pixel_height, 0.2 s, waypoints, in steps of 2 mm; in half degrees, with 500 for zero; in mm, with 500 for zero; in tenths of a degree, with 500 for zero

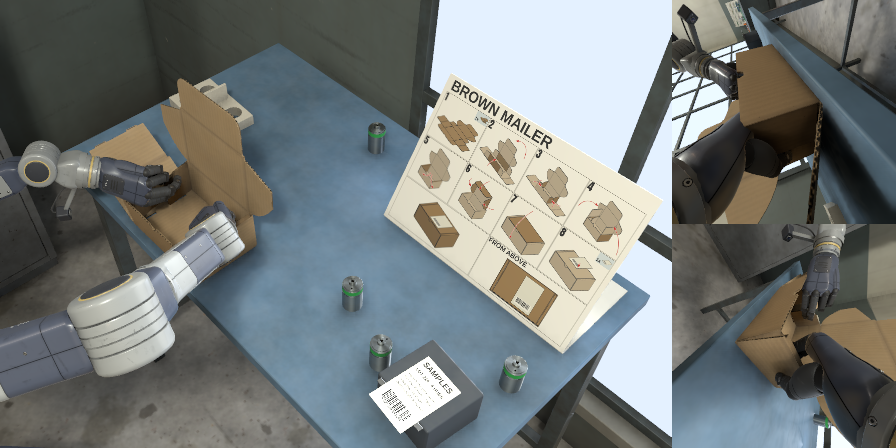R -191 1015 853, 37 86 35, -69 0 72, 4, tips 16 44 122, 22 63 123, 6 62 123, -10 44 56, -22 42 51. L -317 1007 1008, 67 38 64, -69 1 73, 0, tips 14 -41 123, 22 -52 124, 6 -51 126, -10 -43 56, -22 -41 51. Base. Camera 1864, 0 75 67, 100 0 0

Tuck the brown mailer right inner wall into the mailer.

R229245424500500501496t504532480i499491497m499485493r500499500l500500500 L173183425502500499500t505465479i497519490m498521486r500500500l501501501 B500500500
